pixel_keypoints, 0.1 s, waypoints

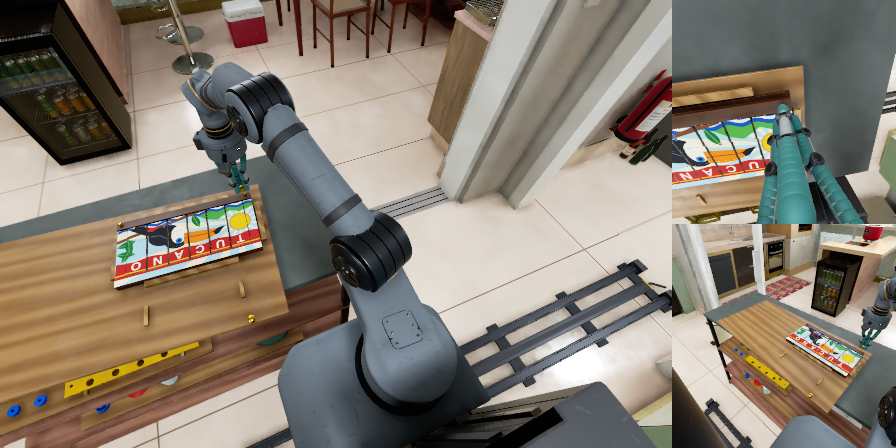R -274 -109 906, 0 56 83, 59 -67 45, 14. Base. Camera 767, 0 -57 -82

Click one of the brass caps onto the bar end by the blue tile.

R394397505402448506409439502 B500500500
